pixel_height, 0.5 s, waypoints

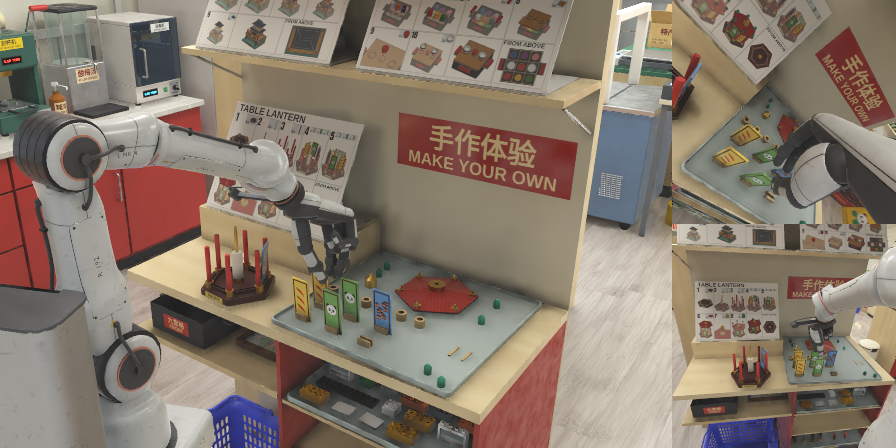R -18 678 1334, 20 97 -16, 64 0 77, 15, tips 21 48 176, 34 84 178, 9 85 178, -14 57 94, -31 56 85. Base. Camera 831, 0 39 92, 100 0 0

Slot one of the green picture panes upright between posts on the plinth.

R329275144500497500500t500500500i500500500r500500500l500500500 B500500500
